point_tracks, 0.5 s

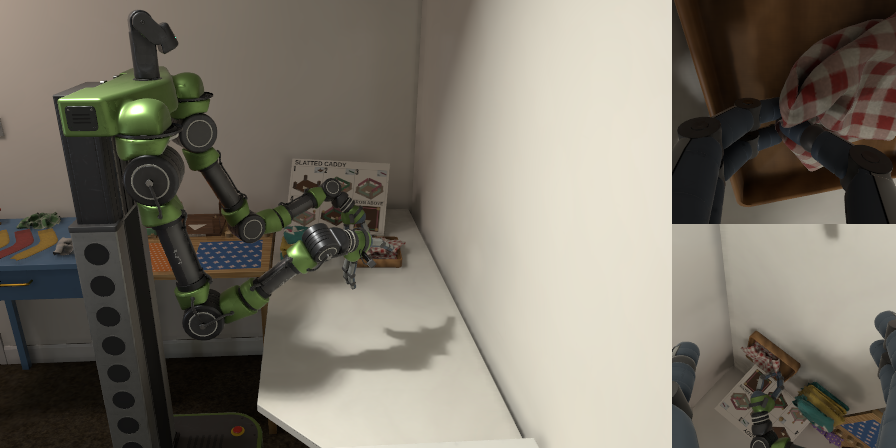R 95 114 1539, 35 51 79, -75 66 -9, 126, tips 0 -75 145, 12 74 147, -12 74 146. L 83 75 2087, 17 92 35, 97 -10 -22, 0, tips 0 6 142, 12 -6 144, -12 -7 144. Base. Camera 914, 0 -92 -38
0: (355.1, 243.2, 1.445)
1: (388.6, 246.6, 1.546)
2: (349.4, 281.5, 1.533)
3: (0.000, -0.075, 0.145)
4: (0.012, 0.074, 0.147)
5: (-0.012, 0.074, 0.146)
10: (351.9, 213.3, 2.045)
11: (359.8, 242.6, 2.085)
12: (354.6, 243.1, 2.089)
13: (0.000, 0.006, 0.142)
14: (0.012, -0.006, 0.144)
15: (-0.012, -0.007, 0.144)
base: (0.000, 0.000, 0.000)

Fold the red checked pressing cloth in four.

0: (354.3, 244.9, 1.430)
1: (388.1, 249.5, 1.530)
2: (348.5, 284.5, 1.514)
5: (-0.012, 0.073, 0.147)
10: (354.6, 204.7, 2.031)
11: (363.2, 234.2, 2.070)
12: (358.0, 234.8, 2.075)
13: (0.000, -0.014, 0.130)
14: (0.012, 0.010, 0.136)
15: (-0.012, 0.009, 0.136)
